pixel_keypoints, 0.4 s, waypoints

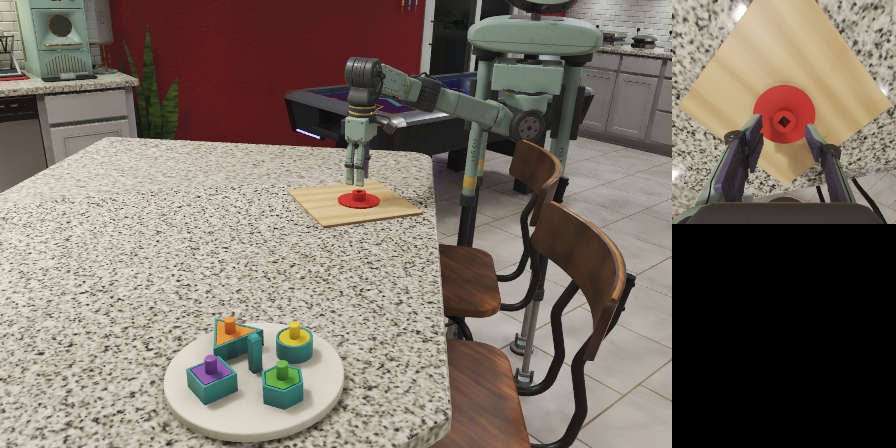R 59 -121 1430, -2 92 38, 39 -35 85, 54. Base. Camera 514, 2 -92 -38

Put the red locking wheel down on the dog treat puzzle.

R523378511516455511527441510 B500500500
